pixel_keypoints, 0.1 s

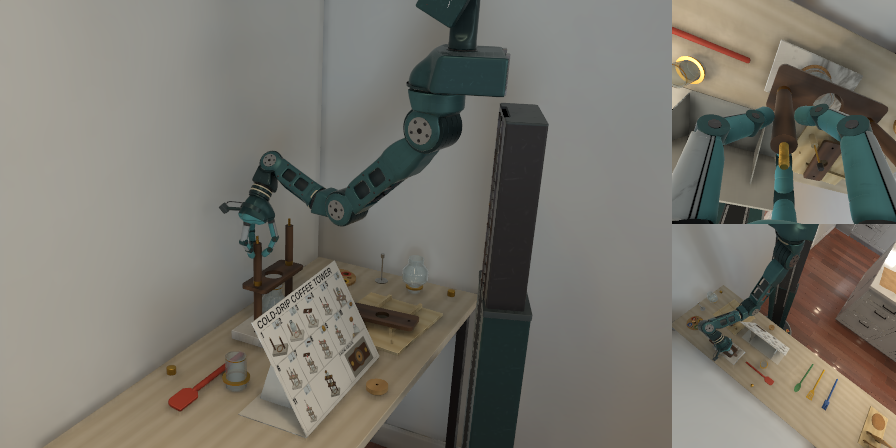R -219 75 2092, -3 94 35, 59 -27 76, 25, tips 0 -20 152, 19 11 152, -18 10 153. Base. Camera 1094, 3 -94 -35

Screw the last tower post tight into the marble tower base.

R420478500417539506425537494t500520489i473485483m526485483
